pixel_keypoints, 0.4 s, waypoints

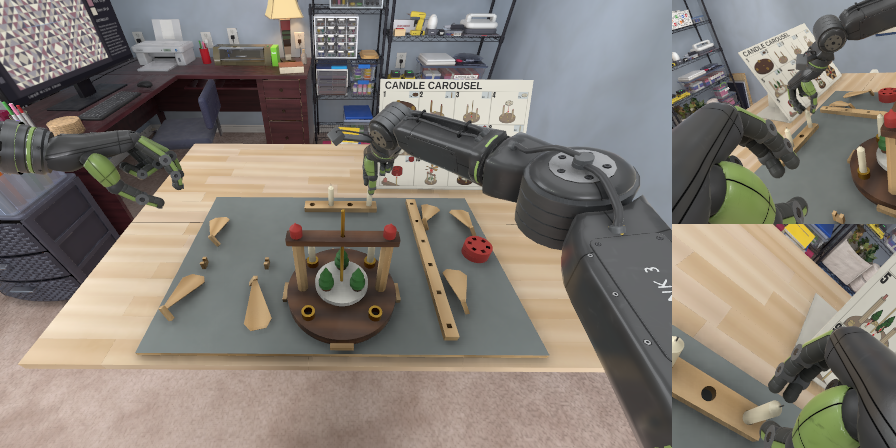R 87 -97 723, 1 75 66, 0 -66 75, 23, tips 15 28 124, 24 66 125, 6 66 125, -10 41 66, -21 39 59. L -265 -51 447, 56 63 54, -59 76 -28, 23, tips 15 -28 124, 24 -66 125, 6 -66 125, -10 -40 66, -22 -39 59. Base. Head 0 42. Camera 500, 0 -74 -67

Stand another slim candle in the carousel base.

R536384516534458511532441518t500500500i500500500m500500500r500500500l500500500 L250357499317467498340434501t500500500i500499500m500500500r500500499l500500500 B500500500
